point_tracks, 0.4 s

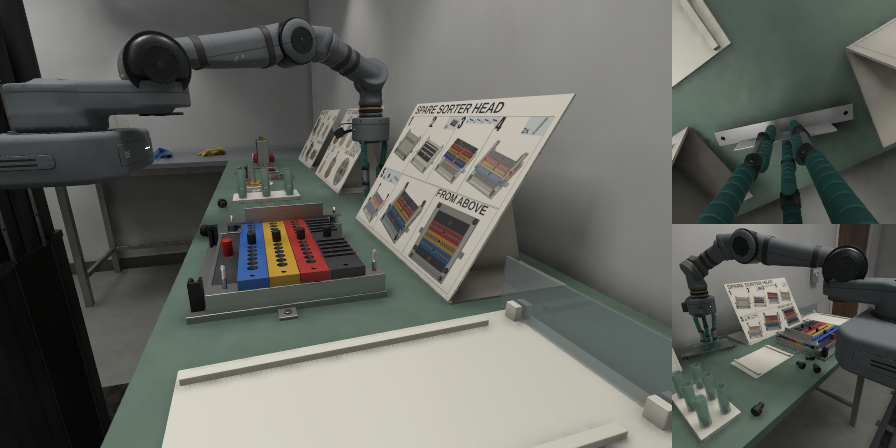R 98 -94 1006, 3 96 30, -43 -26 87, 25. Base. Camera 248, -2 -95 -30
0: (369.6, 146.3, 0.970)
1: (373.8, 191.0, 0.986)
2: (365.6, 188.2, 1.025)
base: (0.000, 0.000, 0.000)

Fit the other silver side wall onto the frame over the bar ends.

0: (369.7, 147.5, 0.971)
1: (371.6, 191.4, 0.998)
2: (367.8, 190.1, 1.016)
